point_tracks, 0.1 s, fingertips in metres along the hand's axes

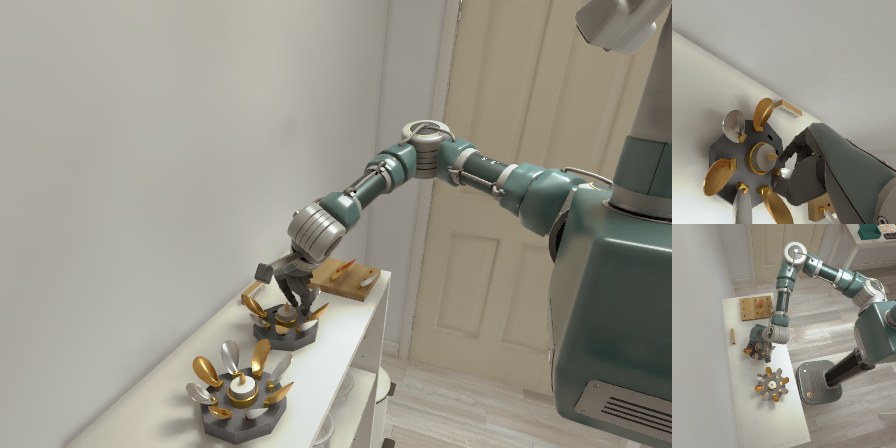R -72 160 806, 20 85 48, -67 -24 70, 11, tips 16 29 124, 15 64 125, 7 44 65, -10 42 57, -22 41 53. Camera 490, 6 -93 -36
0: (282.7, 254.3, 0.749)
1: (303.3, 306.6, 0.796)
2: (294.0, 300.8, 0.817)
3 thumb: (0.016, 0.029, 0.124)
4 index: (0.015, 0.064, 0.125)
5 middle: (0.007, 0.044, 0.065)
6 ring: (-0.010, 0.042, 0.057)
7 little: (-0.022, 0.041, 0.053)

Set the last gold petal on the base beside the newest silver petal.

0: (280.5, 245.7, 0.740)
1: (301.5, 299.1, 0.786)
2: (292.1, 293.4, 0.808)
3 thumb: (0.016, 0.029, 0.123)
4 index: (0.014, 0.065, 0.125)
5 middle: (0.006, 0.044, 0.071)
6 ring: (-0.010, 0.041, 0.063)
7 little: (-0.021, 0.040, 0.056)
